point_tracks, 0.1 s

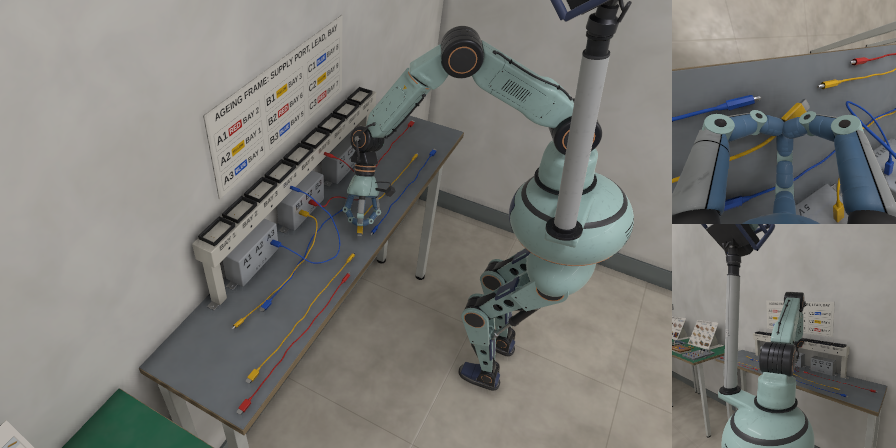R 71 6 1652, -7 98 21, -91 3 -42, 0, tips 0 -9 133, 5 3 130, -8 6 133. Base. Camera 1178, 0 -72 -69
0: (362.7, 184.1, 1.627)
1: (362.5, 224.8, 1.657)
2: (356.3, 225.0, 1.648)
3: (0.000, -0.009, 0.133)
4: (0.005, 0.003, 0.130)
5: (-0.008, 0.006, 0.133)
base: (0.000, 0.000, 0.000)

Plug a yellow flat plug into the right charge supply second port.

0: (373.6, 179.4, 1.610)
1: (371.7, 220.7, 1.639)
2: (365.4, 220.5, 1.631)
3: (0.000, 0.001, 0.125)
4: (-0.005, -0.003, 0.122)
5: (0.005, -0.003, 0.121)
